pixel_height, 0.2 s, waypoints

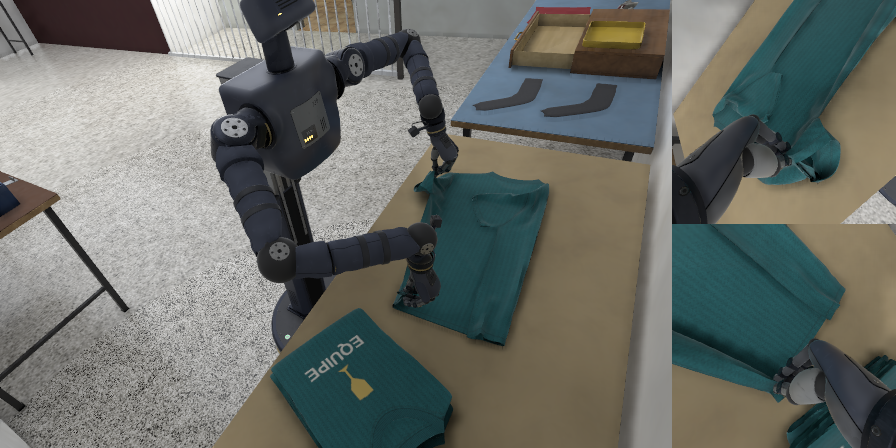R 66 882 705, -53 79 31, 68 61 -40, 0, tips 15 38 125, 21 52 126, 4 51 125, -12 47 122, -28 49 109. L 212 842 1165, -25 94 24, -69 -34 64, 0, tips 13 -45 124, 23 -53 127, 5 -47 124, -13 -47 122, -28 -49 109. Base. Camera 942, -10 66 75, 99 15 0

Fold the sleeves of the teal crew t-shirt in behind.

R409290060t507547471i497473486m501487493r500500500l500500500 L435171098499500500500t508459473i495527486m501509495r500500500l500500500 B500500500
